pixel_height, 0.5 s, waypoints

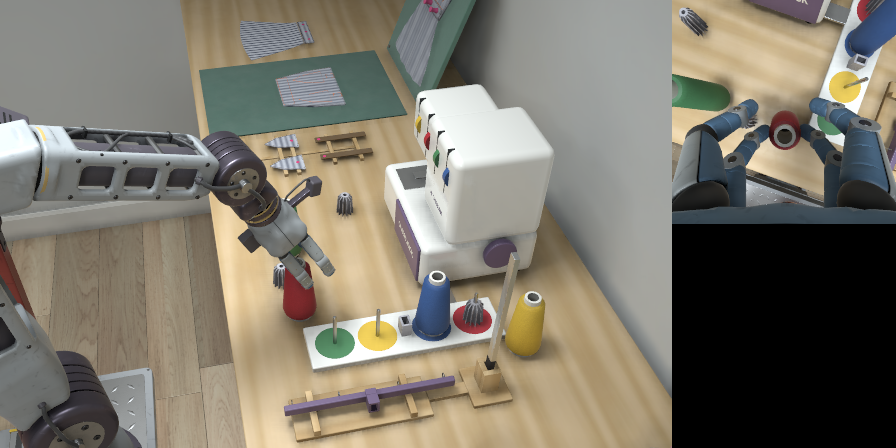R -53 838 859, 35 91 23, 55 0 -84, 57, tips 18 -36 146, 18 36 147, -18 25 151, -18 -24 151. Camera 944, 0 66 75, 100 1 0

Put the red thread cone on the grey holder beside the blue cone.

R315231178500500500500t500499500i500500500m500483496r500517496
